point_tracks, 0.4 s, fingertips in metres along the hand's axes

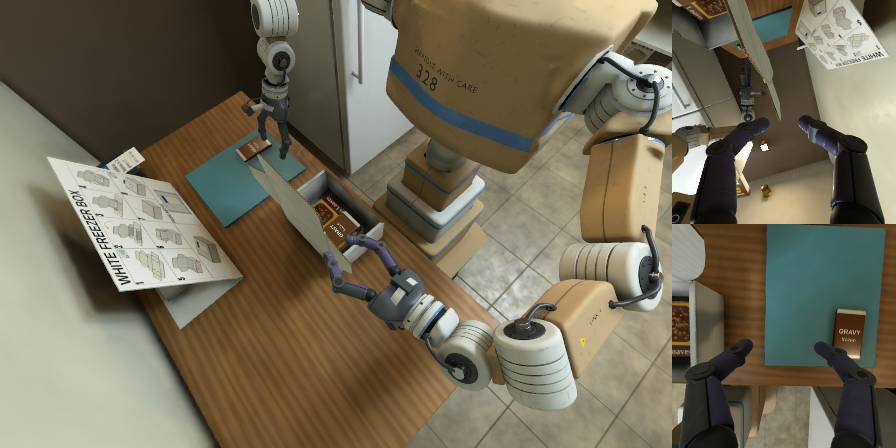R -172 -217 830, -18 63 75, -65 -65 39, 73, tips 0 -45 146, 0 44 147. L 10 44 505, -70 -53 47, -71 51 -48, 34, tips 0 25 146, 0 -25 146. Base. Camera 1574, -8 -45 -89
0: (273.4, 102.9, 0.739)
1: (281.9, 153.2, 0.811)
2: (262.7, 134.6, 0.848)
3 thumb: (0.000, -0.045, 0.146)
4 index: (0.000, 0.044, 0.147)
10: (398.6, 295.6, 0.449)
11: (329.2, 258.3, 0.492)
12: (351.7, 240.5, 0.518)
13 thumb: (0.000, 0.025, 0.146)
14 index: (0.000, -0.025, 0.146)
base: (0.000, 0.000, 0.000)

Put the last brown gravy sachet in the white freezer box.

0: (249.0, 84.7, 0.793)
1: (258.7, 134.0, 0.865)
2: (241.7, 115.7, 0.904)
3 thumb: (0.000, -0.047, 0.146)
4 index: (0.000, 0.047, 0.147)
10: (398.3, 295.1, 0.449)
11: (328.9, 258.0, 0.493)
12: (351.6, 240.0, 0.519)
